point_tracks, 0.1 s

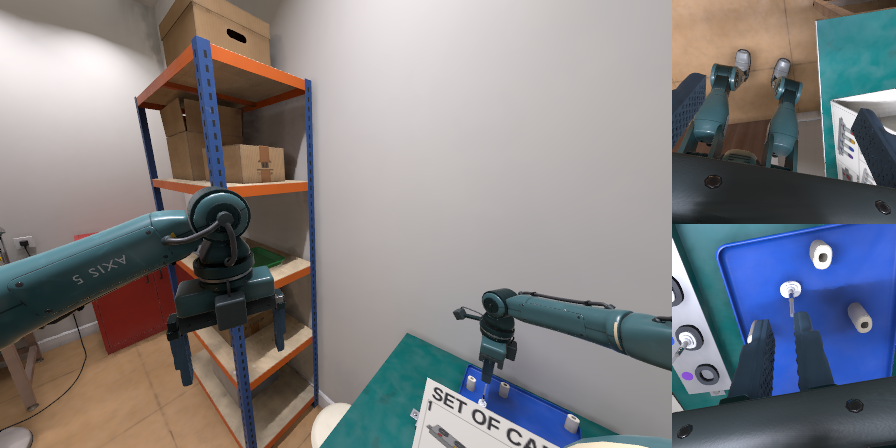R 392 390 582, -1 97 24, 60 -19 78, 16. L -142 189 322, 0 97 24, 88 -11 46, 110. Base. Camera 633, 0 -97 -24
0: (493.8, 333.5, 0.554)
1: (485.1, 377.9, 0.568)
2: (486.2, 368.0, 0.597)
10: (226.5, 278.3, 0.293)
11: (281.1, 338.5, 0.352)
12: (182.4, 373.1, 0.293)
base: (0.000, 0.000, 0.000)

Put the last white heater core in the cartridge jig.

0: (492.5, 336.6, 0.563)
1: (483.7, 379.8, 0.579)
2: (485.3, 370.0, 0.606)
10: (226.2, 278.4, 0.293)
11: (280.9, 338.6, 0.352)
12: (182.1, 373.3, 0.293)
